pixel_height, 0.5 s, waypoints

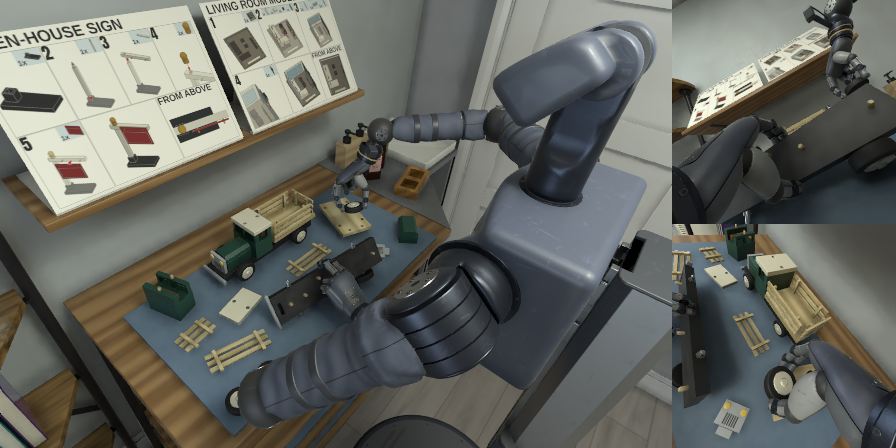R 82 682 928, 22 93 -28, -96 26 12, 47, tips 15 16 125, 24 78 125, 6 79 125, -10 42 56, -22 42 51. L 19 746 696, -48 53 70, 39 84 -37, 65, tips 15 -7 124, 24 -87 125, 6 -87 125, -10 -43 56, -22 -42 51. Base. Camera 820, 3 63 78, 100 -5 0

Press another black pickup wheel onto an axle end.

R345221156481490485485t505547482i498475494m500476492r500500500l500500500 L329278072500500500485t506450486i497526496m499526494r500501500l501500500 B500500500
